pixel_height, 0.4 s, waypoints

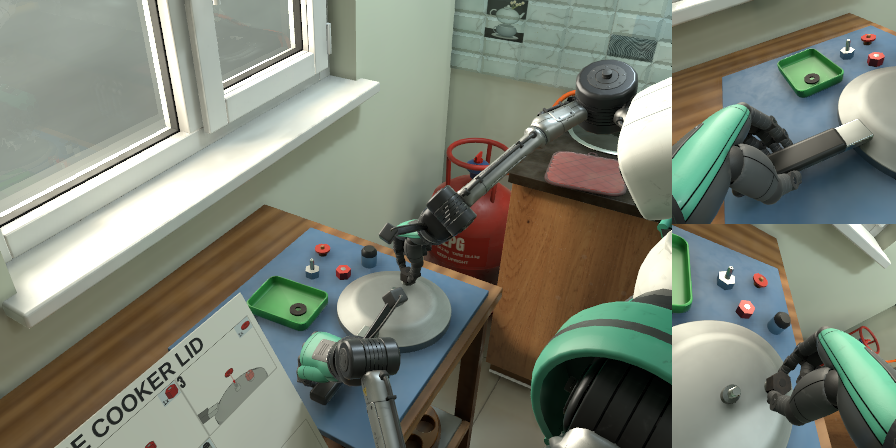R 115 748 939, 1 100 1, -38 0 92, 10, tips 16 29 124, 15 64 125, 7 43 68, -10 40 60, -21 40 54. L -15 774 725, 19 91 36, 84 4 -54, 26, tips 15 -25 124, 21 -66 126, 4 -66 125, -12 -65 122, -28 -65 109. Base. Camera 819, -1 56 83, 100 3 0

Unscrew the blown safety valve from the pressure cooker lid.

R408271070499400500490t501518494i503482494m500500497r500501497l500500498 L338368044500500500485t499468488i500516495m500508497r501504499l501502499 B500500500
